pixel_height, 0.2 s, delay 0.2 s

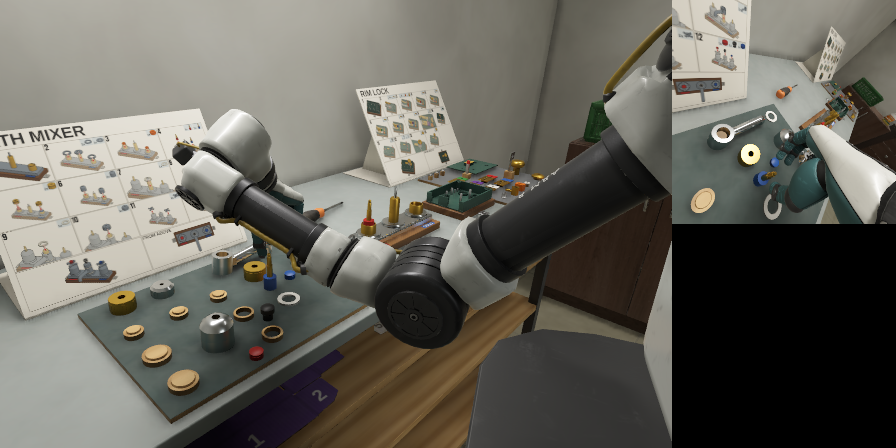R -106 340 702, 0 100 0, 33 0 94, 31, tips 15 24 124, 24 70 126, 6 70 125, -10 41 66, -21 39 59. Base. Camera 434, 1 39 92, 100 -2 0

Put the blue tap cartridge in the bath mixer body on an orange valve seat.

R268262058500500500499t500500500i500500500m500499500r500500500l500500500 B500500500
